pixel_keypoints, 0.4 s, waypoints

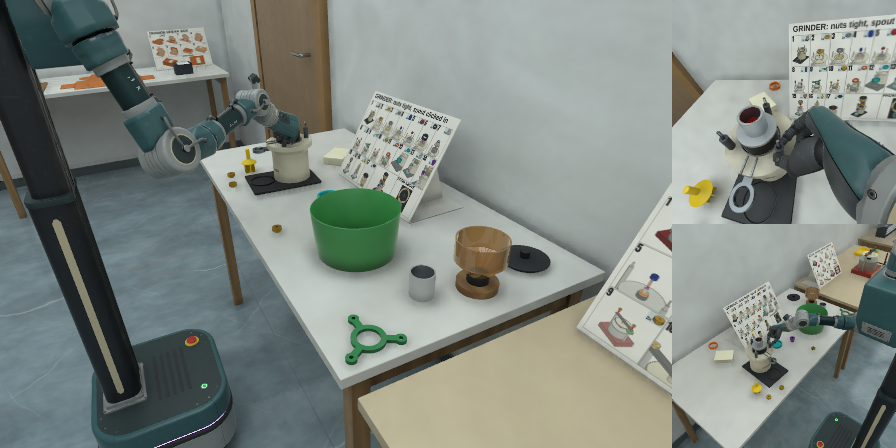R -162 -270 1386, -20 38 90, 96 -12 26, 3, tips 15 34 124, 16 60 125, 6 44 66, -10 42 59, -21 40 54. Base. Camera 1333, -4 -88 -48

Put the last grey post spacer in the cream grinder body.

R451334500442370499453369501t500499500i500502500m500500500r500500500l500500501 B500500500
